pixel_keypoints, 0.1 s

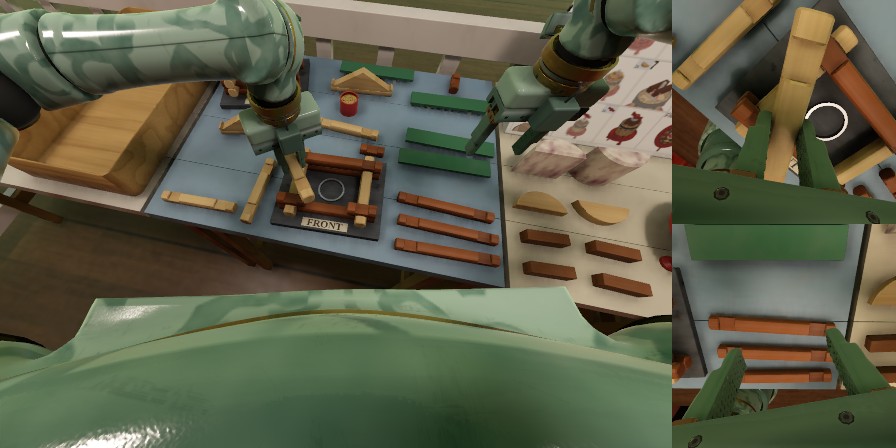R 270 -131 393, 0 39 92, 100 -2 1, 72. L -82 -116 444, -1 39 92, 91 -37 16, 23. Base. Camera 1323, 0 -39 -92

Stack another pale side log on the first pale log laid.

R719280502631385501685382501 L468335504481411497471414509 B500500500
